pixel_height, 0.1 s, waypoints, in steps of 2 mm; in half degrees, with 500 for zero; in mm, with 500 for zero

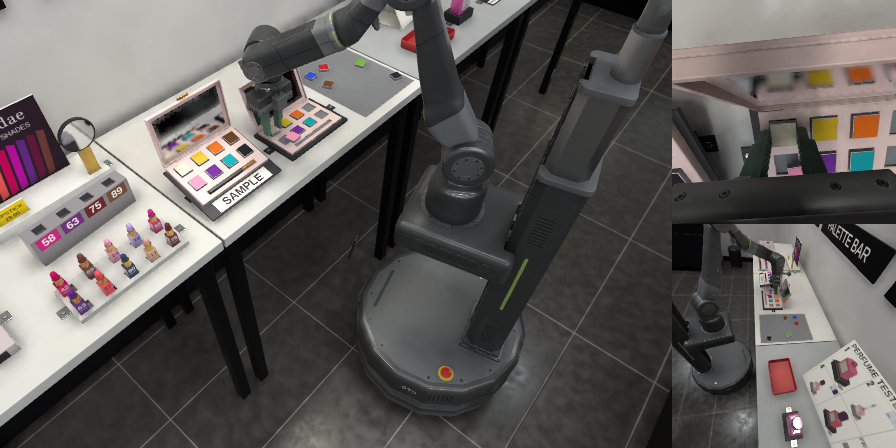R -152 817 1008, 0 100 0, 65 0 76, 28. Camera 1708, 1 77 64, 100 -1 0

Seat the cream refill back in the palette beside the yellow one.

R272127443500500499507
